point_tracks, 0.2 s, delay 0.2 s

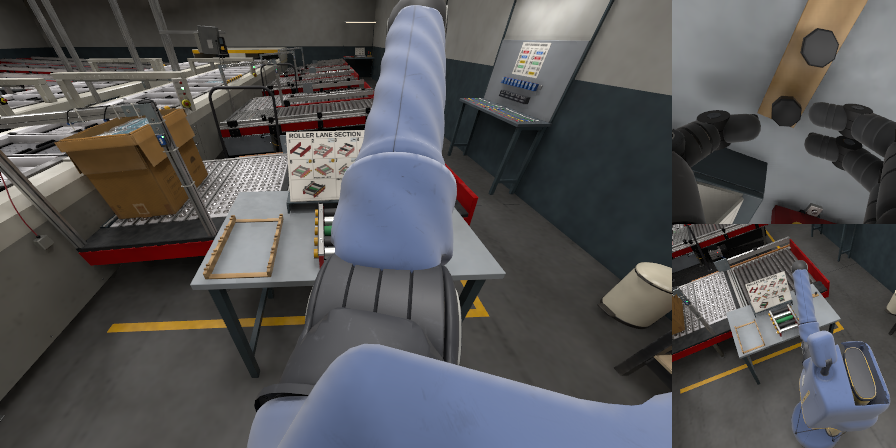R 309 -119 1146, 0 81 59, 42 53 -73, 39, tips 0 -32 159, 15 30 160, -15 30 160. Base. Head -74 37. Camera 654, 0 -80 -60
0: (405.8, 173.5, 1.075)
1: (397.5, 194.6, 1.167)
2: (405.4, 200.4, 1.124)
3: (0.000, -0.032, 0.159)
4: (0.015, 0.030, 0.160)
5: (-0.015, 0.030, 0.160)
base: (0.000, 0.000, 0.000)
head: (-1.288, 0.640)

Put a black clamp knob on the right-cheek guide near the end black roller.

0: (405.9, 173.9, 1.074)
1: (397.5, 194.8, 1.167)
2: (405.4, 200.7, 1.124)
head: (-1.287, 0.640)
